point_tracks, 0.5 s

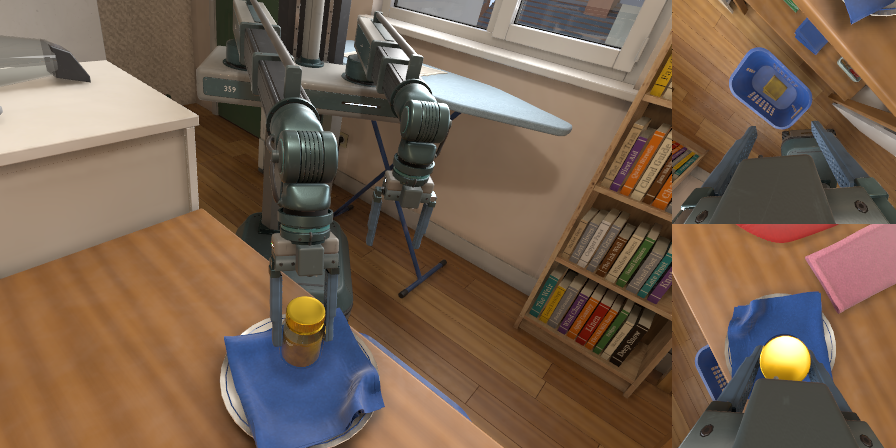R -45 149 578, -4 97 24, -96 3 -27, 58. L 110 31 815, -13 82 56, -99 -7 -13, 80. Camera 545, 13 -82 -56
0: (303.8, 248.1, 0.549)
1: (329.7, 329.6, 0.589)
2: (272.9, 335.1, 0.568)
10: (406.6, 184.8, 0.748)
11: (367.0, 237.3, 0.809)
12: (417.6, 240.9, 0.822)

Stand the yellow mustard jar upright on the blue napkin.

0: (307.1, 251.9, 0.543)
1: (330.4, 334.2, 0.581)
2: (280.6, 339.9, 0.563)
10: (406.1, 185.1, 0.748)
11: (366.5, 237.6, 0.809)
12: (417.2, 241.2, 0.822)
